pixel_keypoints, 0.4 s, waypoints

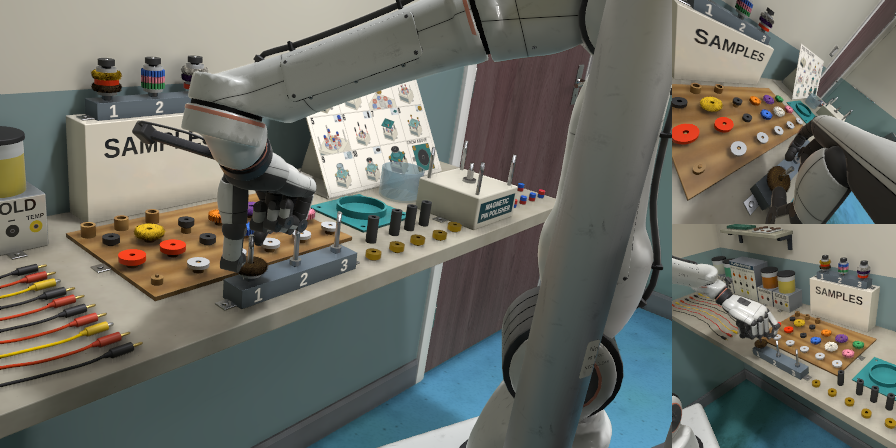R -123 44 968, -11 88 46, 32 -40 86, 31, tips 23 30 156, 24 100 157, 9 64 89, -14 61 79, -31 60 72. Base. Camera 463, 10 -93 -36

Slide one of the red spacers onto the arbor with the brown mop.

R387409510380536508389514506t501500500i499502501m500498514r500496510l501497507 B500500500
